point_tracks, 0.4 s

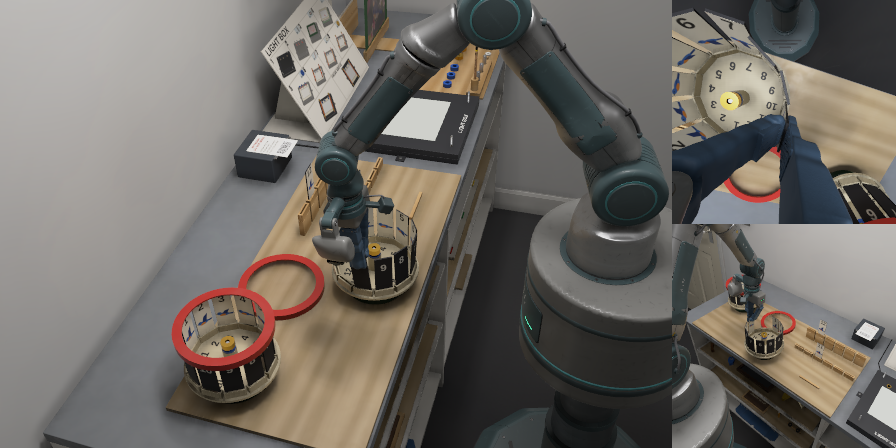R 44 72 1473, 17 76 62, -32 64 -70, 2. Base. Camera 1175, -7 -75 -65
0: (348.0, 212.5, 1.398)
1: (359.1, 255.7, 1.481)
2: (355.8, 263.1, 1.466)
base: (0.000, 0.000, 0.000)

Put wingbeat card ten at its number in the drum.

0: (355.8, 214.5, 1.401)
1: (362.0, 258.3, 1.484)
2: (359.0, 264.9, 1.470)
